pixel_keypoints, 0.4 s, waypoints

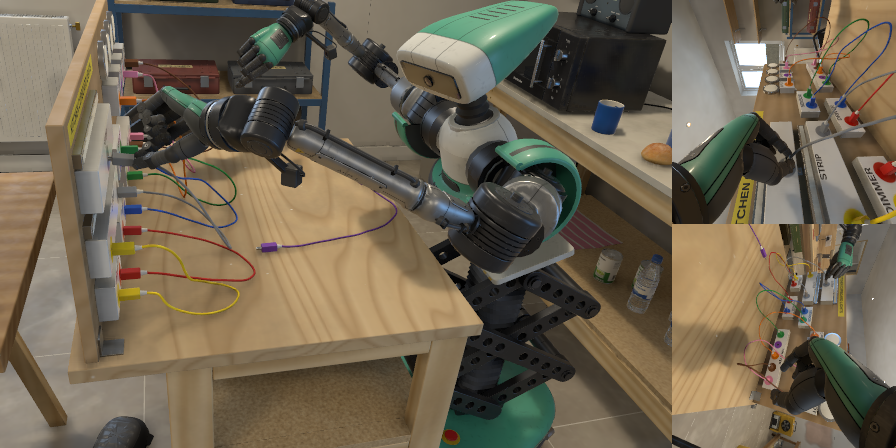R -203 -317 1292, -76 52 39, -10 49 -86, 18, tips 15 24 124, 16 70 126, 6 43 74, -10 40 66, -21 39 60. L -259 -93 788, -87 45 20, 22 71 -67, 0, tips 15 -34 124, 17 -51 126, 6 -43 74, -10 -40 66, -21 -39 60. Base. Camera 569, 9 -86 -50

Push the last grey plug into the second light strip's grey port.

R447232500409280502405289498t500500500i500500500m500500500l500500499 L377327496303402495303385498t502483495i503514494m500500495r500500495l501499495 B500500500
